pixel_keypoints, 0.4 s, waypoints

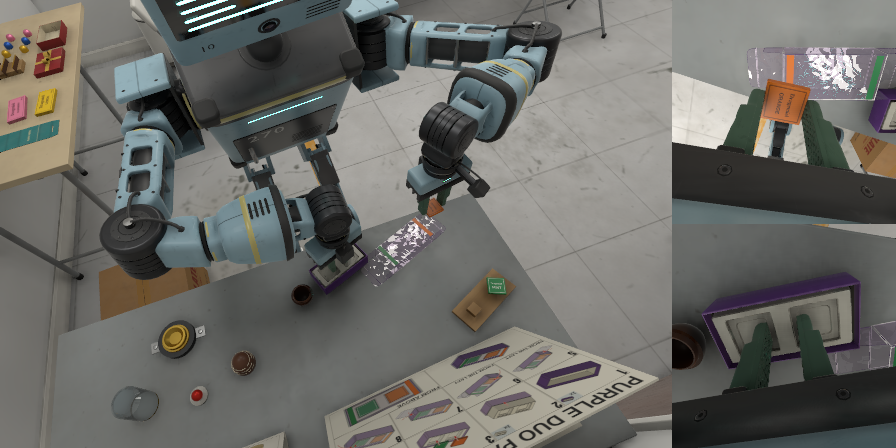R 4 84 823, 8 51 85, 76 -58 28, 24. L 201 -42 770, 10 52 85, -89 42 -16, 35. Camera 785, -9 -52 -85

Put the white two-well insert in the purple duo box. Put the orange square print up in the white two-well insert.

R494507471 L601413500583477500603461499
